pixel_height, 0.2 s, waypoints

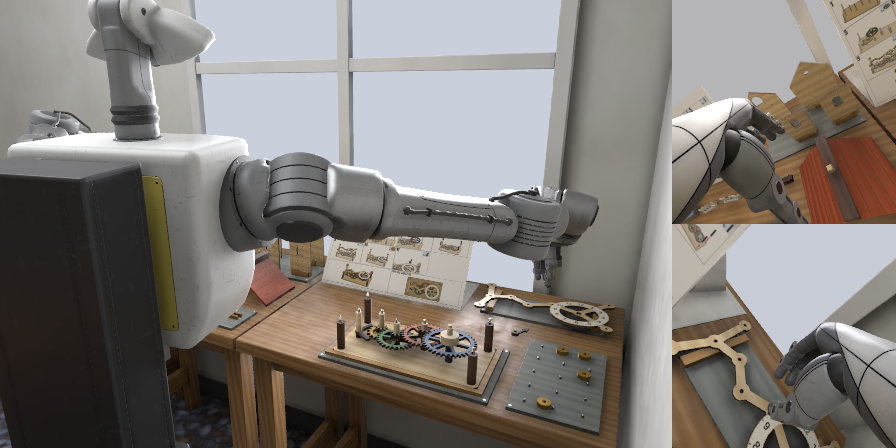R 510 513 1201, 0 100 0, 7 0 100, 27, tips 15 29 134, 25 72 135, 6 73 135, -11 44 71. L -284 411 1385, 0 100 0, -33 0 -94, 104, tips 9 10 133, 25 -112 135, 6 -113 135, -11 -113 131. Base. Camera 607, -1 29 96, 100 2 0

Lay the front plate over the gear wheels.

R543279089500500500501t500500500i500500500m500500500r500500500 L236224190500500500500 B500500500
